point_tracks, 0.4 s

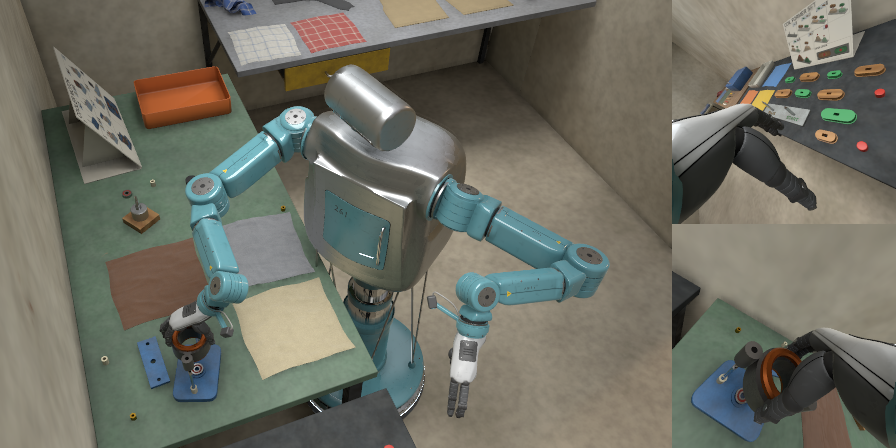R -351 279 1565, -5 66 75, -100 -2 -5, 83, tips 16 -4 125, 22 94 126, 4 94 126. L 248 342 1372, -3 68 73, 12 -72 68, 96, tips 15 12 123, 21 -106 124, 4 -106 125. Base. Camera 1512, 3 -68 -73
0: (182.8, 311.0, 1.476)
1: (210.6, 339.3, 1.568)
2: (167.4, 339.1, 1.562)
3: (0.016, -0.004, 0.125)
4: (0.022, 0.094, 0.126)
5: (0.004, 0.094, 0.126)
10: (462.9, 355.0, 1.284)
11: (452.7, 361.4, 1.412)
12: (452.8, 410.6, 1.333)
13: (0.015, 0.012, 0.123)
14: (0.021, -0.106, 0.124)
15: (0.004, -0.106, 0.125)
base: (0.000, 0.000, 0.000)

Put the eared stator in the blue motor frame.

0: (183.8, 313.3, 1.482)
1: (208.1, 340.9, 1.575)
2: (171.3, 340.7, 1.570)
3: (0.017, 0.046, 0.121)
4: (0.020, 0.057, 0.123)
5: (0.005, 0.073, 0.123)
10: (463.4, 354.6, 1.285)
11: (453.1, 361.1, 1.412)
12: (453.3, 410.3, 1.333)
